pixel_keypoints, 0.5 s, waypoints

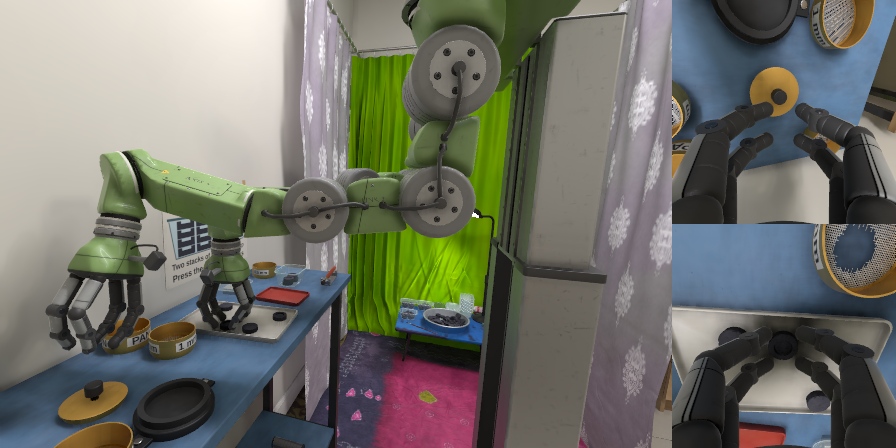R -238 209 694, -3 99 15, -99 -5 10, 23, tips 18 -19 147, 18 20 146, -18 19 147, -18 -19 147. L -356 169 463, -10 98 -18, -23 -20 -95, 21, tips 18 19 146, 18 -19 146, -18 -19 146, -18 19 146. Base. Camera 338, 3 -99 -15

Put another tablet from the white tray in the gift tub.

R390564500398643501385642499t500506500i500493500m500493500r500508499 L277548500242673495272667504t500499500i500500500m500500500r500500500 B500500500
